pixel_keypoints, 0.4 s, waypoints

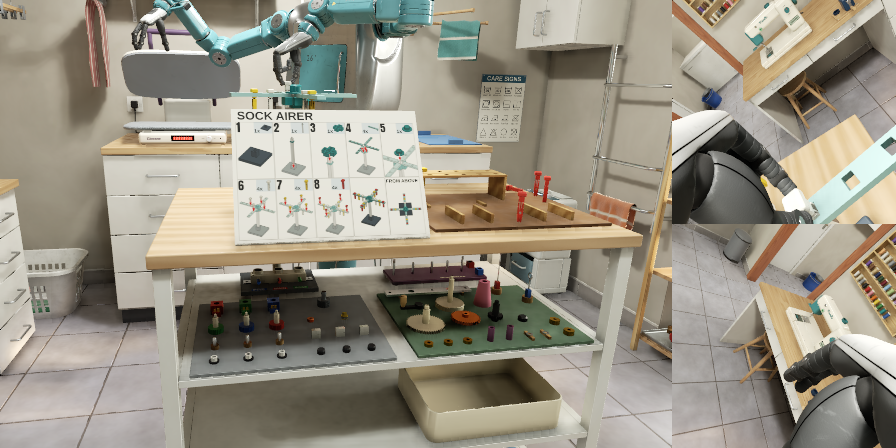R -655 -633 1824, -2 96 27, -59 21 -78, 96, tips 15 -12 123, 21 106 124, 4 106 125. L -144 -418 1488, -2 96 27, 91 -9 40, 7, tips 15 -30 124, 16 -60 125, 7 -44 65. Base. Camera 1208, 2 -96 -27

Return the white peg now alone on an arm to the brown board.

R315182500 L451186484455253484449253486t500490497i501510497m500499498
